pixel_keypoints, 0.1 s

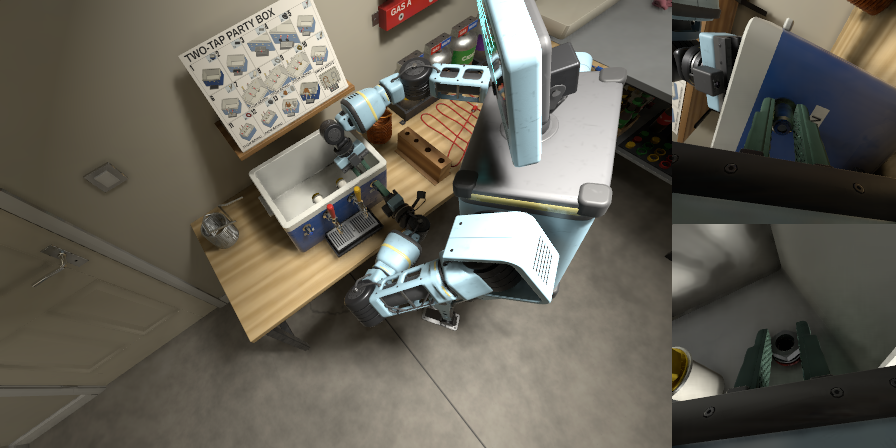R 109 -177 1124, 59 58 55, 75 -64 -13, 26. L 151 -133 1092, -52 -71 47, 32 35 88, 20. Base. Camera 1079, -16 -46 -87

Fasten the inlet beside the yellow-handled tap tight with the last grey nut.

R510392500527429498531423501 L563477500542444492540440508 B500500500
